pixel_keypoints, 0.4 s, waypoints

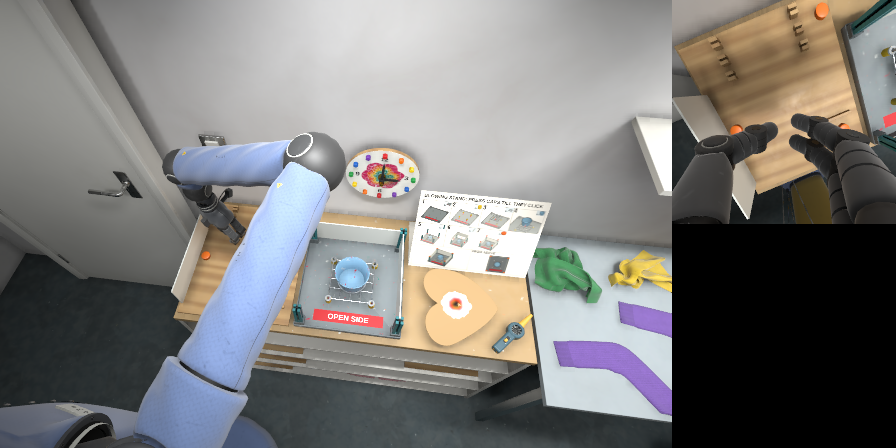R -349 31 1295, 11 49 86, 83 43 -35, 15, tips 0 -19 176, 15 18 178, -15 18 178. Base. Camera 1312, 0 -53 -85

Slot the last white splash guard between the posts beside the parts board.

R327495485340520485348521492t500500500i500500500m500500500 B500500500
